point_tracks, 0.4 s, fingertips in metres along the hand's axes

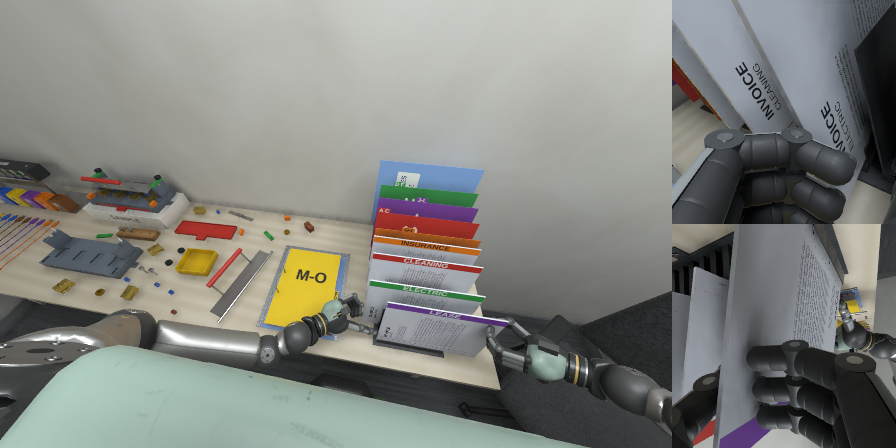R 382 288 577, -74 -10 67, -57 62 -53, 11, tips 0 -42 145, 23 -13 126, 0 -13 126, -23 -13 126. L 85 248 712, 80 -20 56, 41 87 -29, 53, tips 0 92 135, 23 22 98, 0 22 98, -23 22 98. Base. Head 10 50. Camera 798, 0 -64 -77
0: (547.2, 358.3, 0.497)
1: (484.7, 329.4, 0.585)
2: (482.0, 340.2, 0.568)
3 thumb: (0.000, -0.042, 0.145)
4 index: (0.023, -0.013, 0.126)
5 middle: (0.000, -0.013, 0.126)
6 ring: (-0.023, -0.013, 0.126)
10: (330.9, 317.3, 0.645)
11: (366.8, 312.2, 0.702)
12: (356.7, 290.1, 0.723)
13 thumb: (0.000, 0.092, 0.135)
14 index: (0.023, 0.022, 0.098)
15 middle: (0.000, 0.022, 0.098)
16 ring: (-0.023, 0.022, 0.098)
base: (0.000, 0.000, 0.000)
head: (0.176, 0.872)

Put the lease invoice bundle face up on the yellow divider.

0: (547.3, 358.4, 0.496)
1: (484.3, 331.3, 0.582)
2: (482.5, 338.4, 0.571)
3 thumb: (0.000, -0.028, 0.145)
10: (330.9, 317.4, 0.645)
11: (367.0, 312.6, 0.701)
12: (356.5, 289.9, 0.723)
13 thumb: (0.000, 0.094, 0.133)
